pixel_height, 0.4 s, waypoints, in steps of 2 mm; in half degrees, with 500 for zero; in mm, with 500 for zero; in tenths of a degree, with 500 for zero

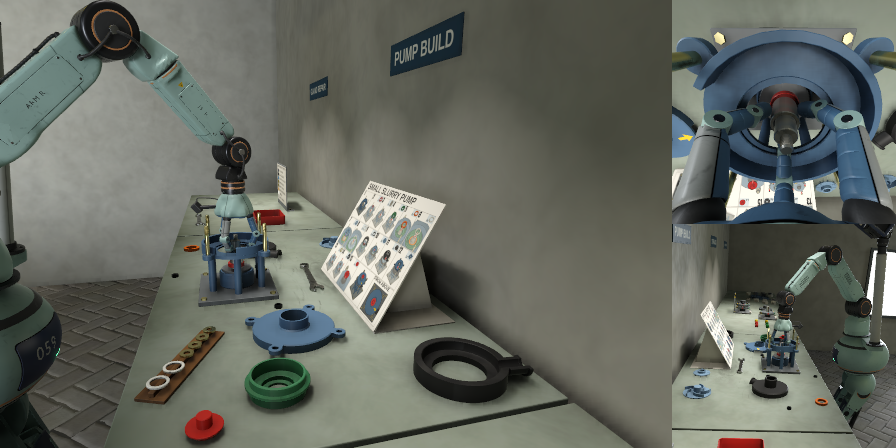R -257 302 1046, 0 100 1, 24 -1 97, 35, tips 0 -25 146, 23 13 147, -22 13 147. Base. Camera 1258, 0 22 98, 100 -1 0

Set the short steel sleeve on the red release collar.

R235249478499500500585t500458500i538522499m456524496
